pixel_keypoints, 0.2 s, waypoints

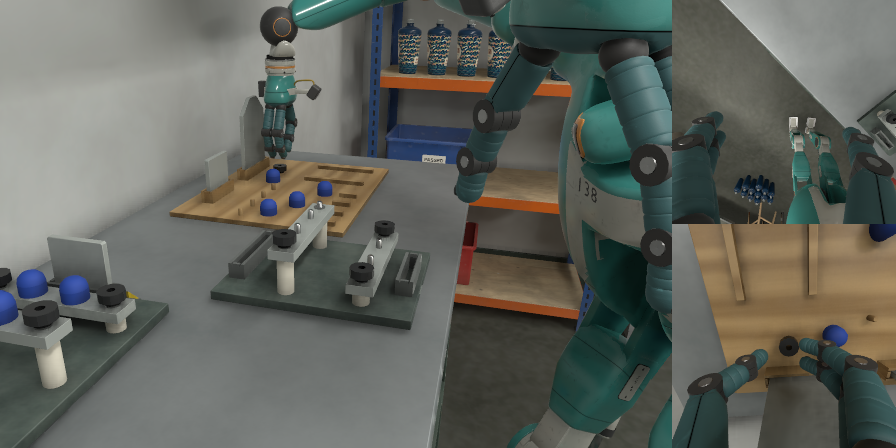R -109 -156 1137, -1 93 37, -29 35 -89, 34, tips 0 -26 145, 12 25 146, -12 25 147. L 119 -3 299, -2 93 36, -42 -34 84, 126, tips 0 75 145, 12 -74 147, -12 -74 147. Base. Camera 1180, 2 -93 -36

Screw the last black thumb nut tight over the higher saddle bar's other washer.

R443302500450387497441395503t500506499i500496500m500495499 L760135500 B500500500
